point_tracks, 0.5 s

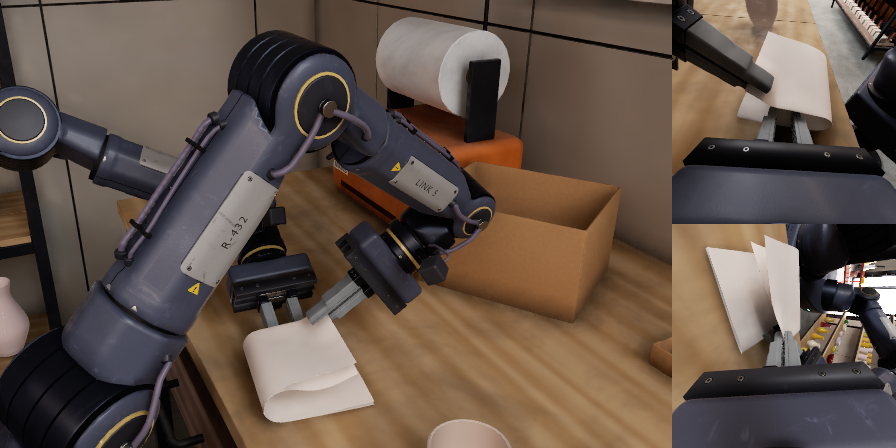R -21 115 850, -77 63 3, -57 -68 -47, 2. L -56 155 871, 33 79 -52, -93 16 -34, 20. Camera 1383, 0 -92 -40
0: (393.3, 254.6, 0.847)
1: (323.3, 320.8, 0.855)
2: (313.2, 310.1, 0.845)
10: (265.2, 266.8, 0.933)
11: (276.0, 348.0, 0.864)
12: (305.7, 341.2, 0.878)

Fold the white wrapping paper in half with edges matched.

0: (395.5, 258.4, 0.850)
1: (324.4, 323.1, 0.857)
2: (315.3, 313.1, 0.847)
10: (265.0, 268.5, 0.933)
11: (275.3, 350.2, 0.864)
12: (305.1, 343.4, 0.878)
